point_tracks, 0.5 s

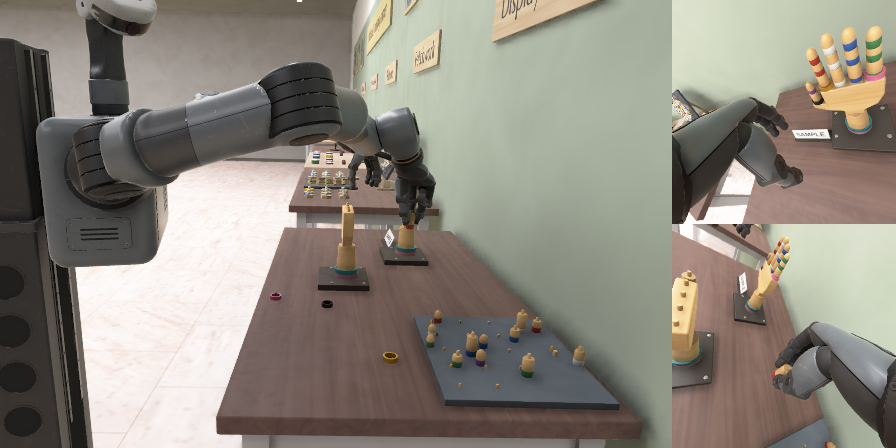R 161 -15 1068, -3 97 24, 59 -17 79, 10, tips 17 33 123, 25 58 125, 6 60 124, -13 42 57. L 83 -122 1445, -3 97 22, -81 11 -58, 65, tips 17 -6 123, 27 -87 124, 6 -87 125, -16 -88 121. Base. Camera 1156, 3 -97 -23
0: (412.3, 161.6, 1.039)
1: (405.1, 217.3, 1.057)
2: (411.5, 215.1, 1.080)
3: (0.017, 0.033, 0.123)
4: (0.025, 0.058, 0.125)
5: (0.006, 0.060, 0.124)
6: (-0.013, 0.042, 0.057)
10: (364.5, 141.1, 1.418)
11: (351.6, 182.9, 1.420)
12: (373.6, 181.1, 1.469)
13: (0.017, -0.006, 0.123)
14: (0.027, -0.087, 0.124)
15: (0.006, -0.087, 0.125)
16: (-0.016, -0.088, 0.121)
base: (0.000, 0.000, 0.000)

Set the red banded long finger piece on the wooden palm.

0: (372.8, 141.8, 1.111)
1: (367.5, 194.0, 1.132)
2: (372.1, 192.9, 1.148)
3: (0.018, 0.041, 0.121)
4: (0.025, 0.055, 0.124)
5: (0.006, 0.057, 0.122)
10: (364.5, 141.1, 1.418)
11: (351.7, 182.9, 1.420)
12: (373.6, 181.1, 1.469)
15: (0.006, -0.088, 0.125)
16: (-0.016, -0.087, 0.121)
